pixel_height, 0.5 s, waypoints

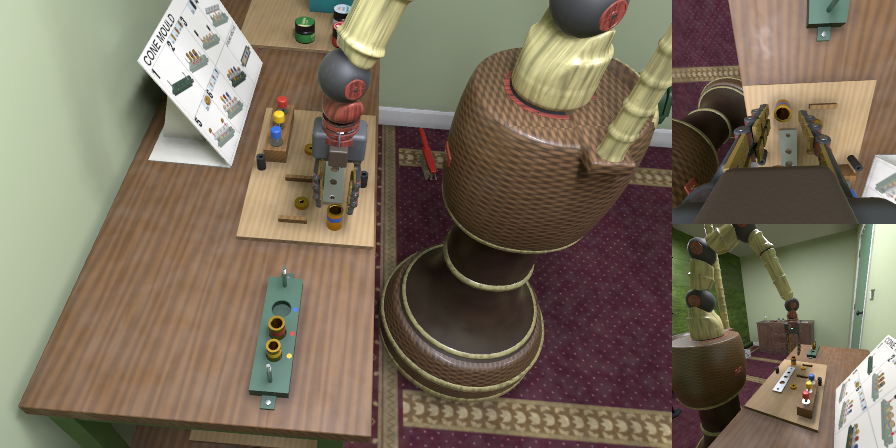R 33 738 676, -1 100 -1, -100 0 6, 48. Base. Camera 835, 4 77 64, 100 -5 0

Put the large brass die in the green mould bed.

R335204075502501500500 B500500500
